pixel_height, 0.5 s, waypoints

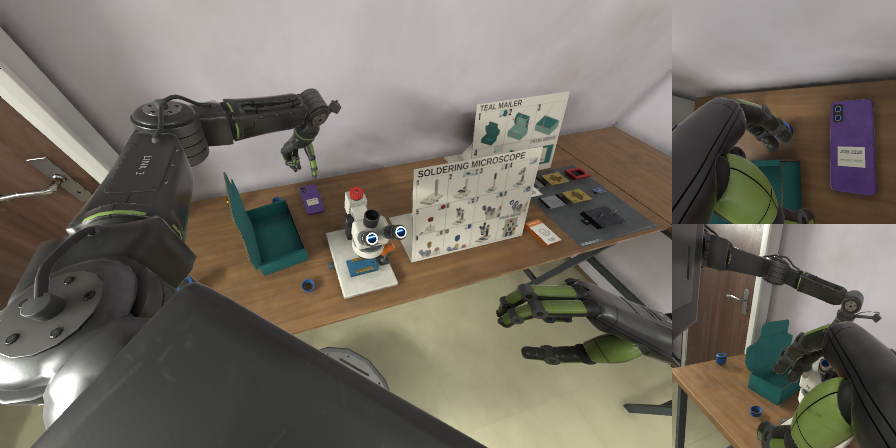R 250 331 61, -71 70 -4, -57 -54 61, 46, tips 15 16 124, 24 77 126, 7 77 125, -10 40 66, -21 39 59. L -100 477 573, 13 97 -19, 76 -22 -61, 65, tips 15 -7 124, 24 -87 125, 6 -86 125, -10 -40 66, -21 -39 59. Base. Head 26 53. Camera 664, 0 80 60, 100 0 0

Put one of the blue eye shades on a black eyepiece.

R520333332500500500501t500500500i500501500m500501500r500500500l500500500 L269176135519454520501t500501500i500499500m500500500r500500500l500500500 B500500500 E499500
